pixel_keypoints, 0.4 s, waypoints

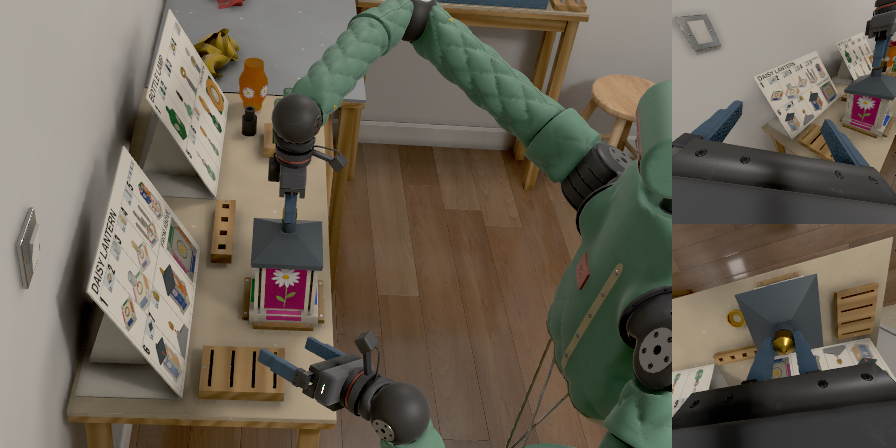R -88 -25 1795, -9 77 63, 2 63 -77, 27. L -70 198 1462, -78 -36 51, 56 -5 83, 110. Camera 2115, 9 -77 -63

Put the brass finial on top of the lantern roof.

R457405502453476496453486508 L515739500478679500428698500
